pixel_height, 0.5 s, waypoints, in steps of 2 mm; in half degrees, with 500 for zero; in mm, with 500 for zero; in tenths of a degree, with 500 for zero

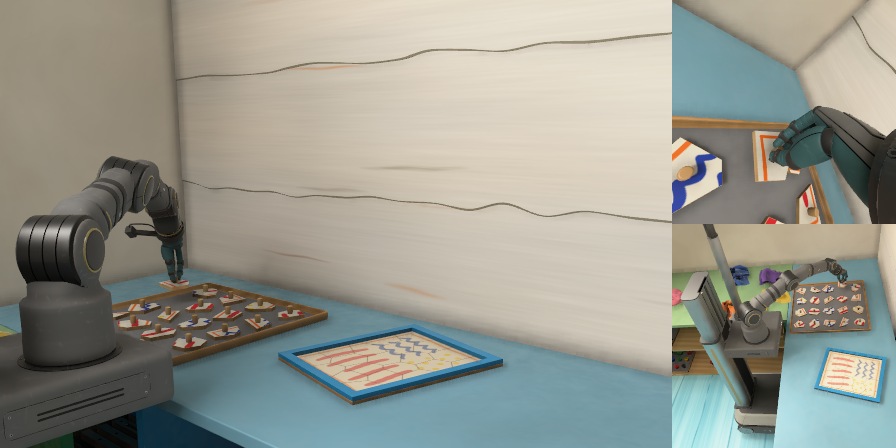R -394 398 1784, 0 100 0, 3 0 100, 5, tips 12 31 105, 17 47 105, 3 48 105. Base. Camera 1228, -1 16 99, 100 3 0

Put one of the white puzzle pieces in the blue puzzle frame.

R214288416494508500495t500506498i501497500m500496498 B500500500
